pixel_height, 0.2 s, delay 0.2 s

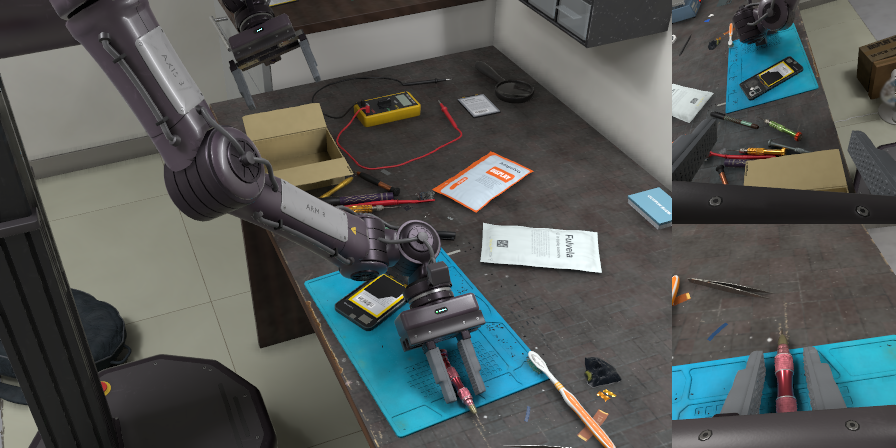R 137 845 717, 28 54 -80, -94 0 -33, 32. L -118 648 1217, 33 50 -80, -93 30 -20, 110. Camera 863, -3 61 79, 100 4 0

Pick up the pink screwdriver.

R462388018500500500471 L281087214500500500500
